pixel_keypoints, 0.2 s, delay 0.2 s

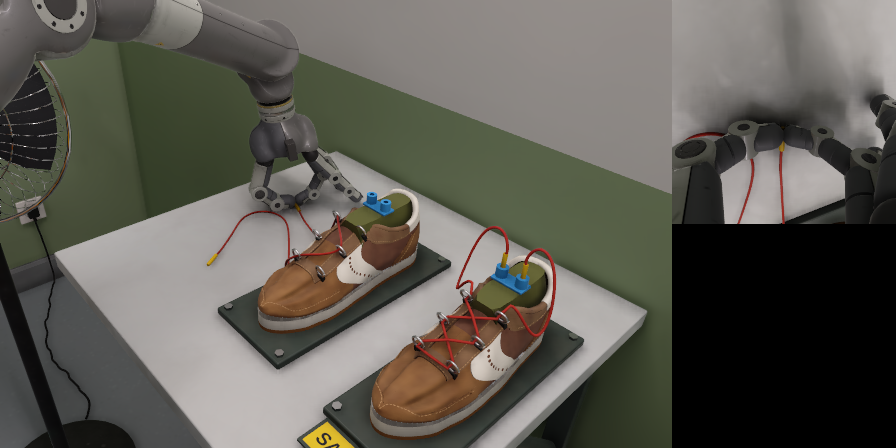R -72 -38 1067, 13 80 58, 93 -30 20, 0, tips 0 -13 159, 30 95 176, 0 9 161, -30 105 172. Camera 551, 3 -84 -54

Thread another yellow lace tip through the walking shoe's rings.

R447380500451471499468463501t500493499i500519489m500508499r500511493
